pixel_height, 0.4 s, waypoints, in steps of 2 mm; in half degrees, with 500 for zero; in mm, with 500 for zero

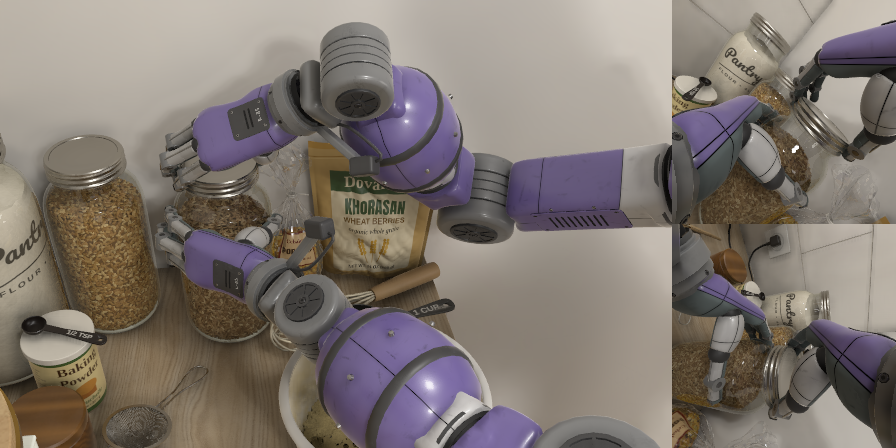R -117 439 668, -26 76 60, -93 -1 -38, 81, tips 8 2 124, 21 98 125, 4 100 124, -12 92 122. L -119 502 660, -6 22 97, 100 5 5, 96, tips 14 12 122, 22 -110 121, 4 -112 122, -13 -110 121. Camera 1583, 1 61 79, 100 -2 0

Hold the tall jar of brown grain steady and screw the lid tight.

R221163577500497498494t500500500i500501500m500501500r500501500 L222224541500496500498t500501500i500500499m500499500r500499500
